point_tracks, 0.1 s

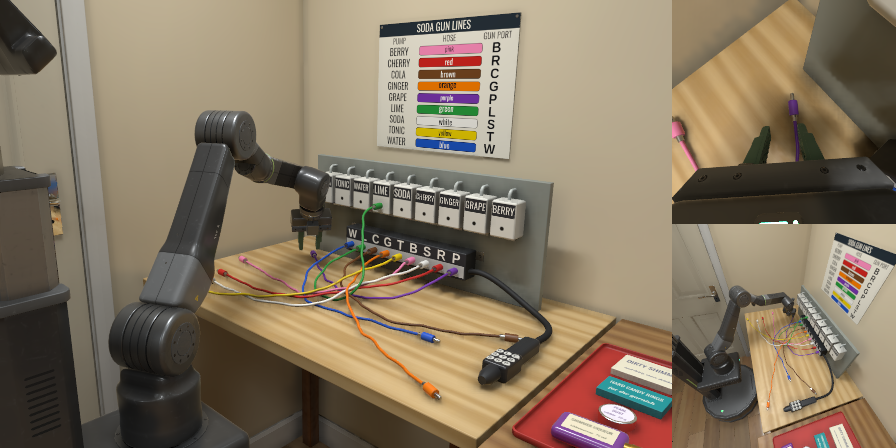R -78 61 1621, -8 76 65, 98 -4 18, 38. Base. Camera 501, 1 -97 -24
0: (310.5, 212.3, 1.543)
1: (298.4, 244.3, 1.616)
2: (318.1, 243.3, 1.626)
base: (0.000, 0.000, 0.000)

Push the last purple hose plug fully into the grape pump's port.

0: (310.5, 212.0, 1.543)
1: (298.3, 244.2, 1.615)
2: (317.9, 243.2, 1.626)
